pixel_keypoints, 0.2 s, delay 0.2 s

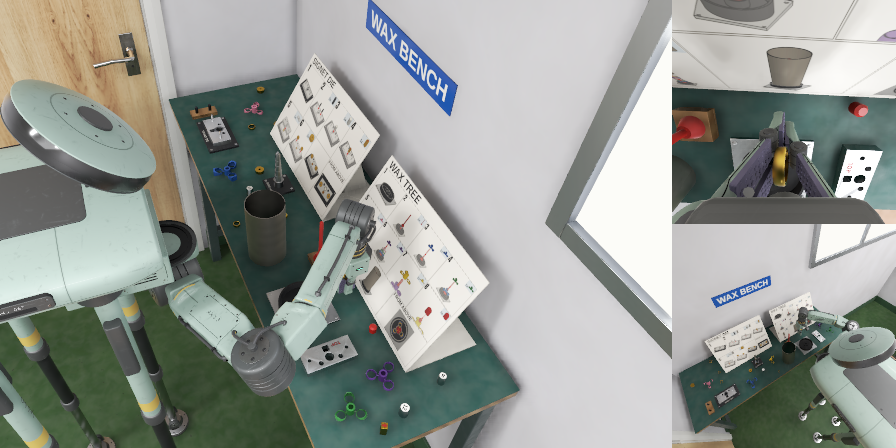R 27 154 1383, -5 68 73, 44 67 -59, 0. Base. Camera 1163, 5 -68 -73

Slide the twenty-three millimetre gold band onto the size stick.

R513557517 B500500500
